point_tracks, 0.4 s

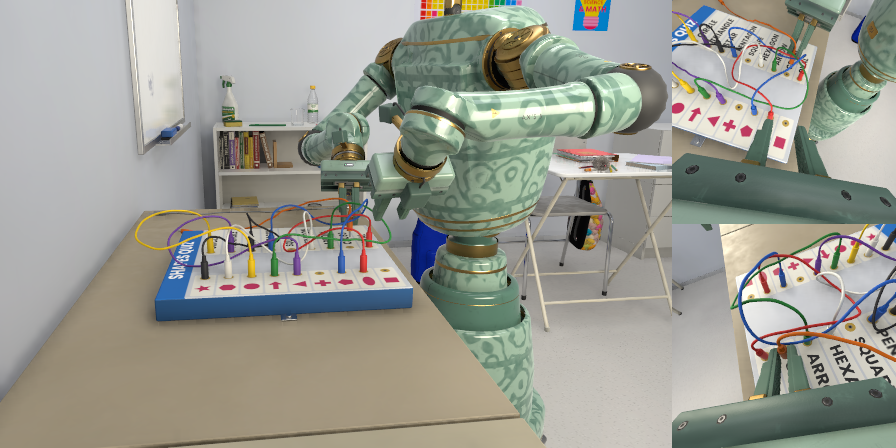R 26 -12 1086, 1 88 -48, -100 0 -2, 10. L 84 -20 866, -19 51 84, 96 -7 26, 30. Base. Camera 359, 1 -97 -26
0: (347.4, 165.2, 1.144)
1: (356.3, 216.8, 1.086)
2: (340.6, 216.8, 1.085)
10: (413.9, 163.2, 0.765)
11: (404.7, 209.0, 0.872)
12: (374.4, 211.0, 0.859)
base: (0.000, 0.000, 0.000)

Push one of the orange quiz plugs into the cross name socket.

0: (347.3, 167.6, 1.130)
1: (354.1, 219.5, 1.071)
2: (343.6, 219.6, 1.071)
10: (413.9, 163.3, 0.765)
11: (404.7, 209.1, 0.872)
12: (374.4, 211.1, 0.859)
